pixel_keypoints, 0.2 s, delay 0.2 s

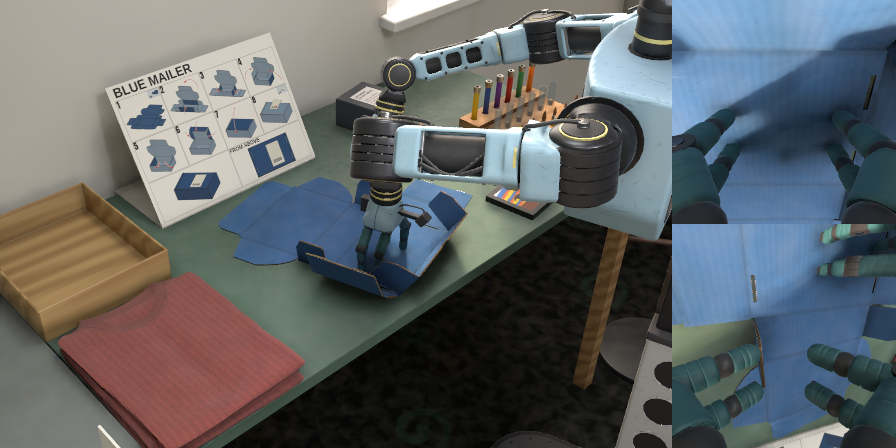R 76 -93 1735, -22 95 23, -44 12 -89, 34, tips 19 -25 110, 19 25 109, -19 25 110, -19 -25 110. L 91 60 1629, -1 81 58, -50 50 -71, 86, tips 18 51 131, 19 -51 131, -19 -51 131, -19 51 131. Base. Camera 1807, 0 -82 -58

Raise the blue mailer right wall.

R587334517583411527571420526t500500500i500500500m500500500r500501499 L547477504533573505557534502t500497501i500500501m500500501r500503500
